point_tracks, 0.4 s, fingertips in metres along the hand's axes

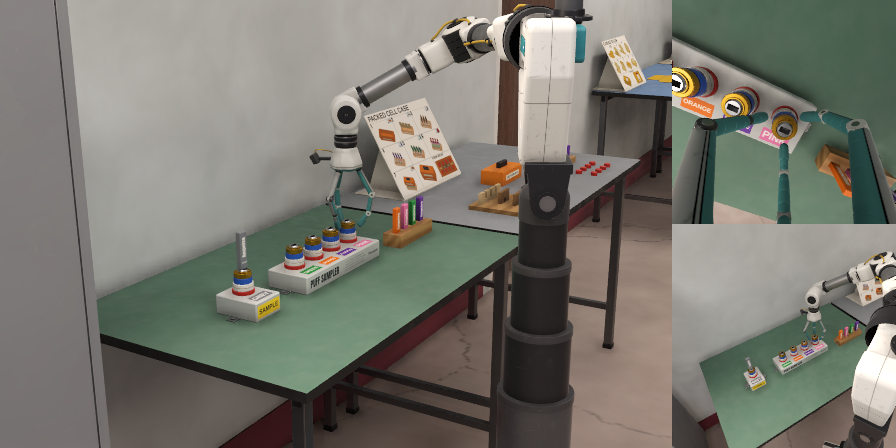R 28 -5 2433, 1 96 29, 61 -24 76, 56, tips 0 -34 199, 30 18 200, -30 17 199. Base. Camera 795, -2 -96 -29
0: (345.1, 176.6, 2.399)
1: (336.8, 224.5, 2.404)
2: (354.3, 217.7, 2.462)
3 thumb: (0.000, -0.034, 0.199)
4 index: (0.030, 0.018, 0.200)
5 middle: (-0.030, 0.017, 0.199)
base: (0.000, 0.000, 0.000)

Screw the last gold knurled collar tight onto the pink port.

0: (345.2, 176.7, 2.398)
1: (337.7, 224.3, 2.406)
2: (353.6, 217.9, 2.460)
3 thumb: (0.000, -0.029, 0.199)
4 index: (0.026, 0.015, 0.200)
5 middle: (-0.026, 0.015, 0.199)
